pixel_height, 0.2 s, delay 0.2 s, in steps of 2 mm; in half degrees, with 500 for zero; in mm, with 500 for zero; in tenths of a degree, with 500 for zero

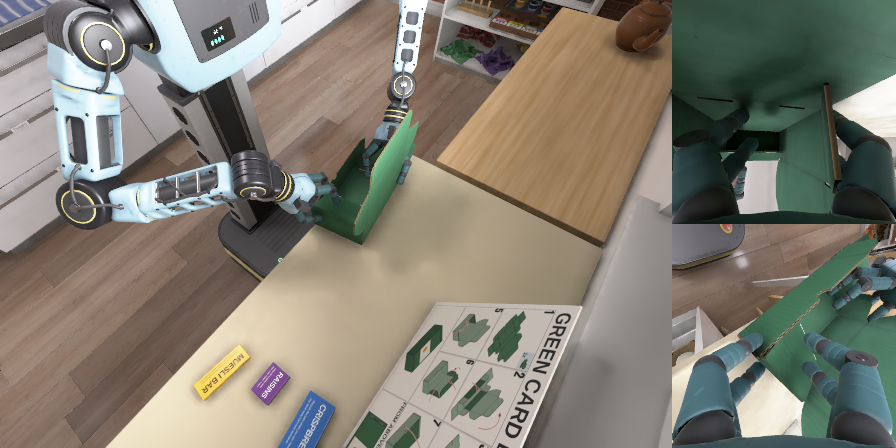R -62 625 446, 50 82 29, 70 -58 42, 42, tips 18 -30 132, 19 29 131, -19 29 131, -19 -30 131. L 91 675 562, -21 65 -73, 96 1 -26, 75, tips 18 47 131, 19 -44 130, -19 -38 131, -19 43 131. Base. Camera 1443, -4 85 53, 100 5 0

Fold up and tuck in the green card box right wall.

R325203404477499525501t500500499i500501500m500501500r500502501 L381177379498501491498t500498500i500500501m500496500r500500500 B500500500
